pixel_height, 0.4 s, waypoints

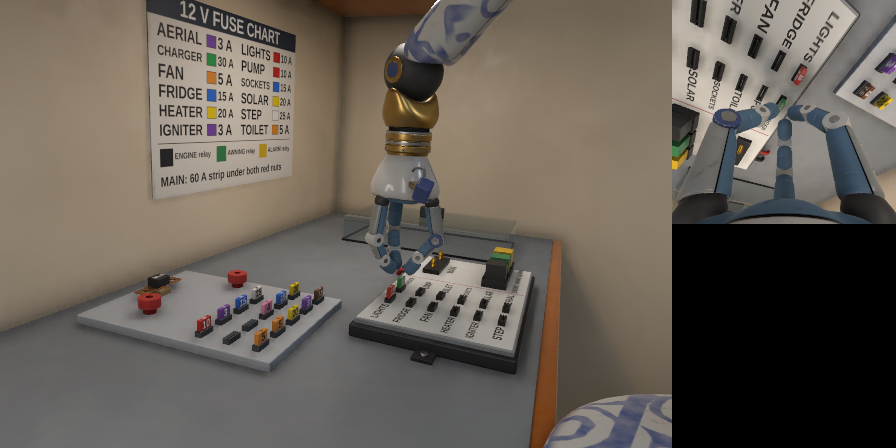R 95 191 653, 0 100 1, -91 0 41, 11, tips 0 -15 145, 10 8 145, -11 8 145. Base. Camera 254, 1 21 98, 100 -5 0

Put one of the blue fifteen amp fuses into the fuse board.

R346250083500497500507t500498501i505501501m496501501 B500500500
